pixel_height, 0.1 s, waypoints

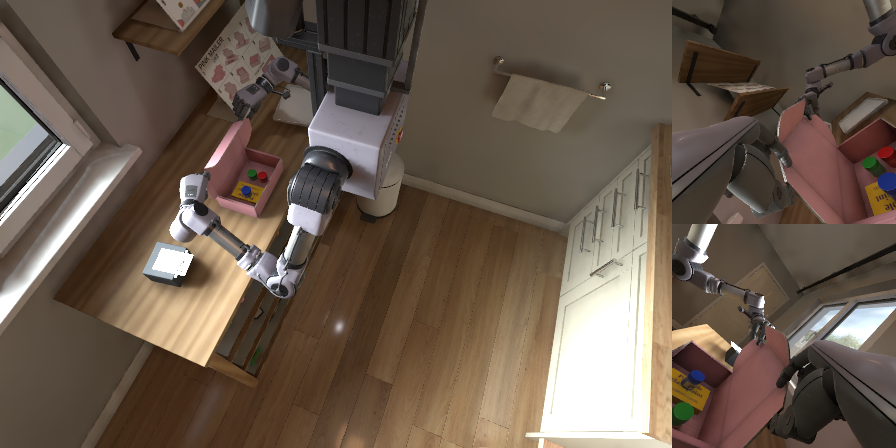R -359 1093 998, -50 75 -43, -39 -64 -67, 20, tips 14 21 125, 22 69 126, 5 44 74, -11 40 66, -27 38 59. L -451 1093 732, -12 76 64, -7 63 -77, 10, tips 13 -28 124, 22 -64 124, 5 -44 70, -11 -40 62, -27 -38 56. Base. Camera 1286, -2 88 47, 100 2 0

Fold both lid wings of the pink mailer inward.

R243122191493511488497t502503499i500500499m500501500r500500500l500500500 L207183191499488486499t502500500i500500500m500500497r500499497l500500499 B500500500
